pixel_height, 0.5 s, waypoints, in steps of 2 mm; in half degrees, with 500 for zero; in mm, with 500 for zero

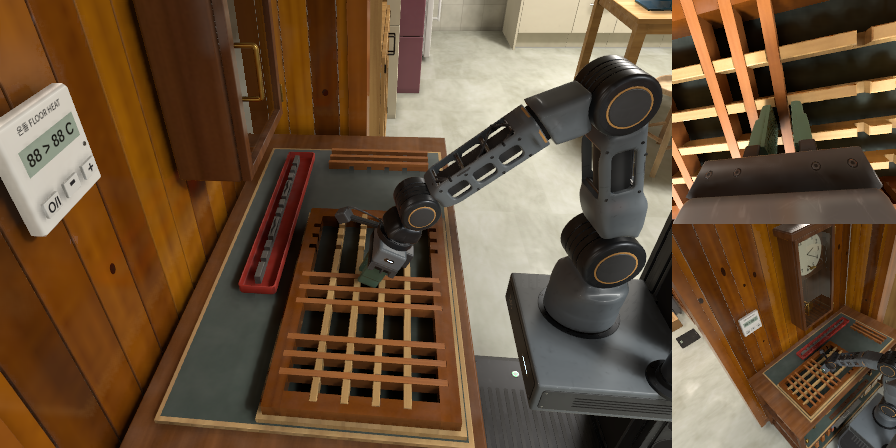R 43 660 704, -42 91 5, 11 0 99, 20. Camera 1488, -2 61 80, 100 3 0

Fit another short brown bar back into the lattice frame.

R369266422500500500503
